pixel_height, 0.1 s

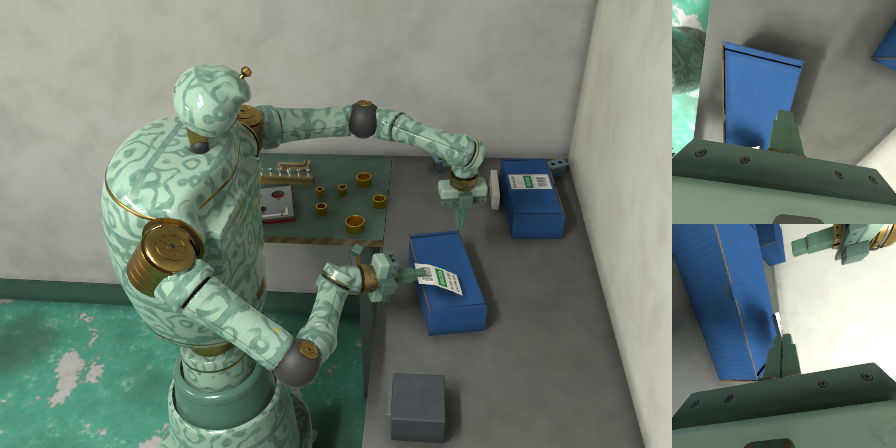R 140 1078 1179, 94 21 28, 20 -98 6, 0. L 256 1054 1340, 0 100 2, 100 0 7, 0. Base. Camera 1222, -3 61 79, 100 5 0

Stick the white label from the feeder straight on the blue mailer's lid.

R425259144500497500501 L459222168500500500501 B500500500
